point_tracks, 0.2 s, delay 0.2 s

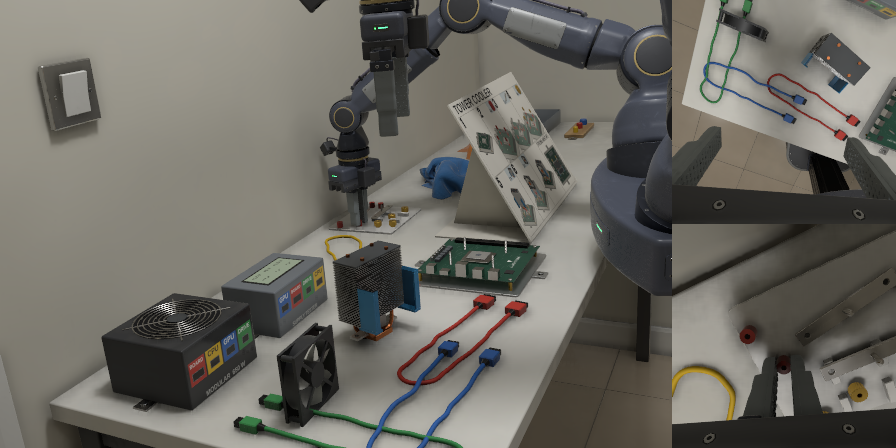R 49 -12 1582, 10 95 31, 73 -28 63, 12. L 71 -130 893, 10 95 30, 20 -32 93, 110. Base. Camera 500, -10 -95 -31
0: (352.8, 162.4, 1.545)
1: (352.8, 219.3, 1.572)
2: (363.3, 215.3, 1.592)
10: (386.2, 11.1, 0.857)
11: (400.5, 105.2, 0.954)
12: (386.8, 125.3, 0.833)
base: (0.000, 0.000, 0.000)

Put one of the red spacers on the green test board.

0: (352.6, 160.6, 1.545)
1: (353.3, 217.4, 1.573)
2: (362.6, 213.8, 1.590)
10: (386.1, 11.2, 0.857)
11: (400.4, 105.3, 0.954)
12: (386.8, 125.3, 0.833)
